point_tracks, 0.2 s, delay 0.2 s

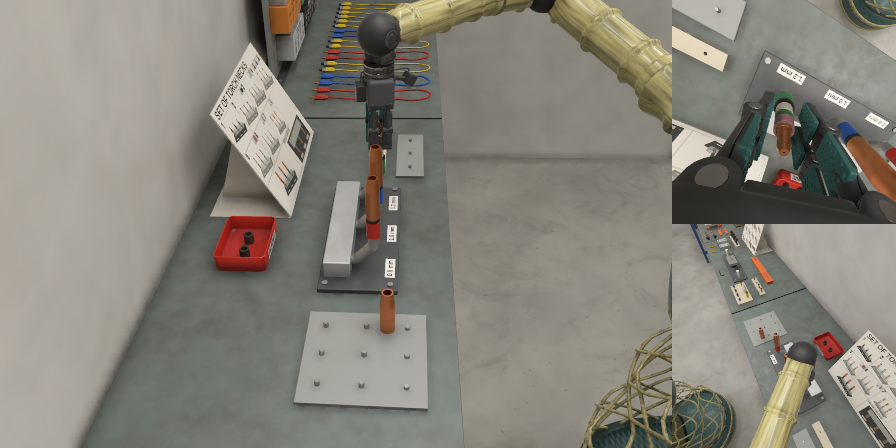R 94 -189 1468, 4 82 58, 9 57 -82, 29. Base. Camera 879, -5 -82 -58
0: (377.8, 85.3, 1.399)
1: (376.2, 131.5, 1.488)
2: (379.4, 141.9, 1.448)
base: (0.000, 0.000, 0.000)

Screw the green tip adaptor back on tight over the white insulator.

0: (377.7, 85.3, 1.399)
1: (377.9, 134.3, 1.477)
2: (377.5, 138.9, 1.460)
